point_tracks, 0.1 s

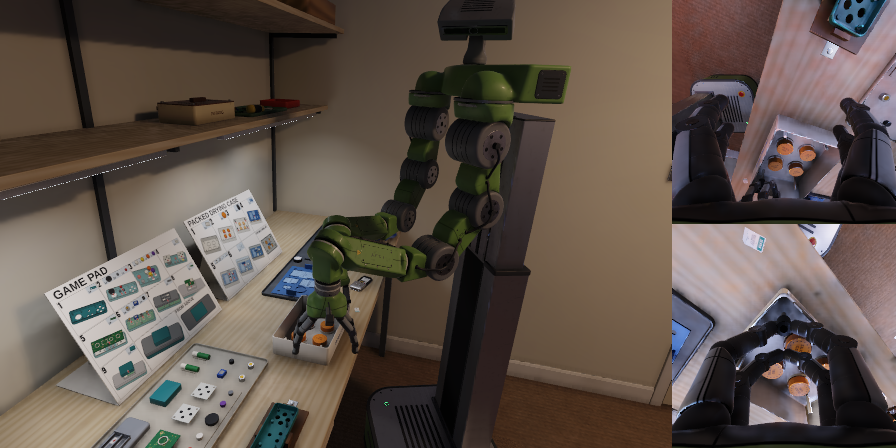R -6 255 1221, -3 93 36, 49 33 -81, 11, tips 18 -13 146, 18 14 146, -18 5 143, -18 -7 143. L -26 291 967, -4 93 36, -100 -1 -8, 125, tips 18 71 147, 18 -70 147, -18 -70 147, -18 71 147. Base. Camera 730, 3 -93 -35
0: (334.3, 271.5, 1.177)
1: (330.7, 303.8, 1.233)
2: (335.6, 308.9, 1.208)
3: (0.018, -0.013, 0.146)
4: (0.018, 0.014, 0.146)
5: (-0.018, 0.005, 0.143)
6: (-0.018, -0.007, 0.143)
10: (325.9, 300.4, 0.924)
11: (294.3, 343.5, 0.961)
12: (354.1, 342.6, 0.973)
13: (0.018, 0.071, 0.147)
14: (0.018, -0.070, 0.147)
15: (-0.018, -0.070, 0.147)
16: (-0.018, 0.071, 0.147)
base: (0.000, 0.000, 0.000)

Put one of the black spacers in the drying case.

0: (334.3, 271.4, 1.178)
1: (331.6, 304.6, 1.229)
2: (334.7, 307.9, 1.213)
3: (0.018, -0.010, 0.145)
4: (0.018, 0.009, 0.145)
5: (-0.018, 0.002, 0.142)
6: (-0.018, -0.004, 0.142)
10: (326.0, 300.3, 0.924)
11: (294.3, 343.4, 0.961)
12: (354.2, 342.5, 0.973)
15: (-0.018, -0.070, 0.146)
16: (-0.018, 0.070, 0.147)
